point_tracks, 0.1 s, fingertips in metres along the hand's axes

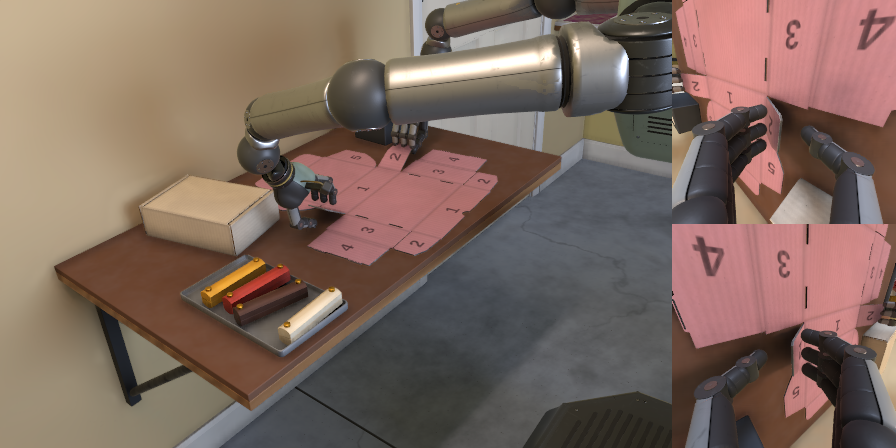R 180 -197 1641, -28 96 -4, -49 -18 -85, 39, tips 0 -29 145, 23 28 146, 0 28 146, -23 28 146. L -40 -31 1388, 42 41 81, -39 89 -25, 39, tips 0 29 144, 23 -28 147, 0 -28 147, -23 -28 147. Base. Camera 695, -8 -87 -49
0: (422.3, 96.0, 1.646)
1: (413.4, 146.0, 1.666)
2: (403.9, 139.2, 1.615)
3 thumb: (0.000, -0.029, 0.145)
4 index: (0.023, 0.028, 0.146)
5 middle: (0.000, 0.028, 0.146)
6 ring: (-0.023, 0.028, 0.146)
10: (288.0, 181.4, 1.292)
11: (310.2, 220.8, 1.381)
12: (321.5, 195.8, 1.396)
13 thumb: (0.000, 0.029, 0.144)
14 index: (0.023, -0.028, 0.147)
15 middle: (0.000, -0.028, 0.147)
16 ring: (-0.023, -0.028, 0.147)
base: (0.000, 0.000, 0.000)

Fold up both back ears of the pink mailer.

0: (418.8, 99.8, 1.634)
1: (409.9, 150.1, 1.654)
2: (400.1, 143.3, 1.604)
10: (294.9, 178.4, 1.308)
11: (316.4, 217.6, 1.397)
12: (327.5, 192.8, 1.412)
13 thumb: (0.000, 0.029, 0.145)
14 index: (0.023, -0.027, 0.147)
15 middle: (0.000, -0.027, 0.147)
16 ring: (-0.023, -0.027, 0.147)
